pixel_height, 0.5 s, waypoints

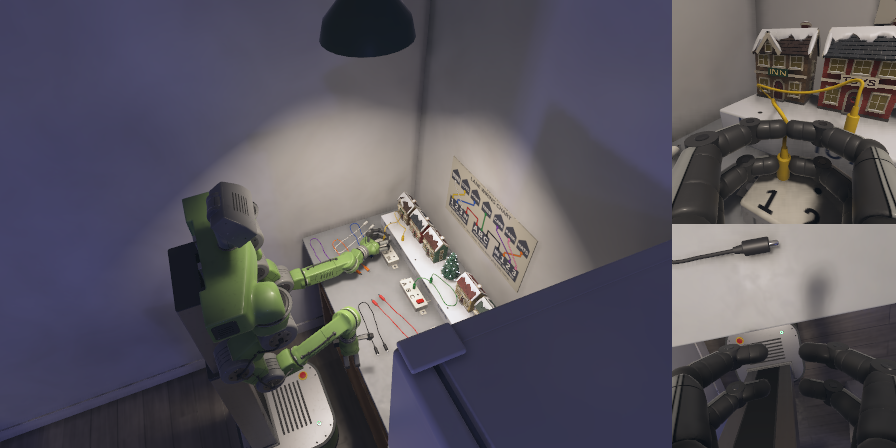R -47 1483 768, 0 100 0, 18 0 -98, 25, tips 18 -21 131, 18 20 130, -18 21 130, -18 -21 130. L 133 1466 1364, 70 10 71, 72 -1 -70, 0, tips 18 8 129, 18 -5 129, -18 -11 129, -18 12 129. Base. Camera 1532, -5 71 70, 100 7 0

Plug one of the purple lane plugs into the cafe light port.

R349356050500500500500i500500500m500500500r500500500 L373226173478470518526t500513502i500485502m500490501r500509501 B500500500
